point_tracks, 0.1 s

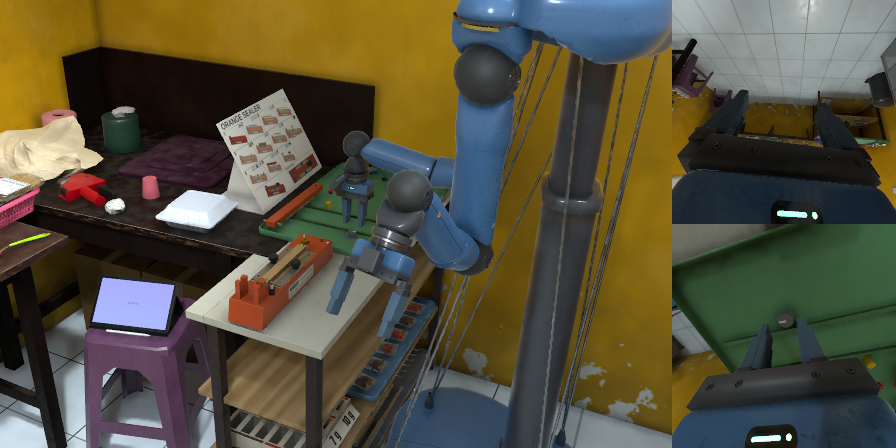R 51 -11 1975, -2 89 45, -87 -23 43, 36. L 38 155 1151, -37 93 -3, 78 29 -55, 94. Base. Camera 932, 2 -89 -45
0: (354.6, 179.6, 1.922)
1: (362.1, 221.3, 1.963)
2: (344.3, 216.7, 1.987)
10: (385.3, 249.4, 1.155)
11: (386.9, 330.8, 1.120)
12: (331.2, 305.1, 1.183)
base: (0.000, 0.000, 0.000)

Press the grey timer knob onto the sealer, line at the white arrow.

0: (353.8, 183.3, 1.927)
1: (361.2, 224.9, 1.969)
2: (343.6, 220.1, 1.993)
10: (385.2, 249.5, 1.154)
11: (386.9, 330.8, 1.120)
12: (331.2, 305.1, 1.183)
